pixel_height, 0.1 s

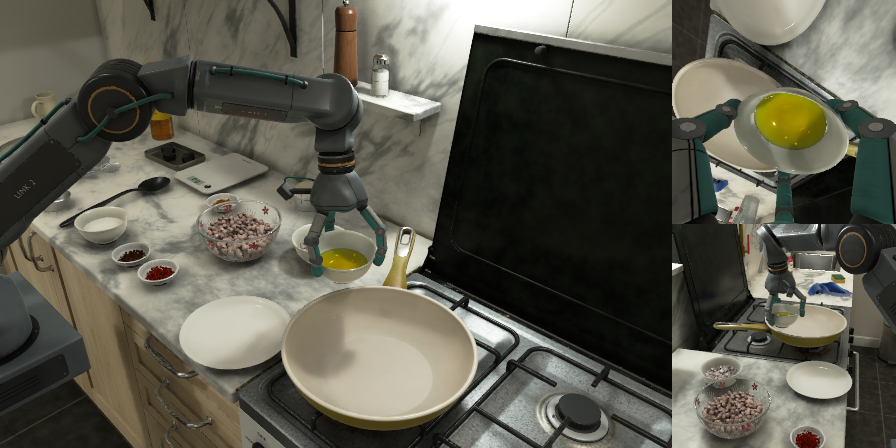R 12 535 816, 6 98 -20, 67 10 73, 101, tips 0 -59 147, 50 29 147, -51 30 147. Camera 702, 0 50 87, 100 0 0

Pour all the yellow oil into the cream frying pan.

R351273161510519502485t500510500i485491499m514491500
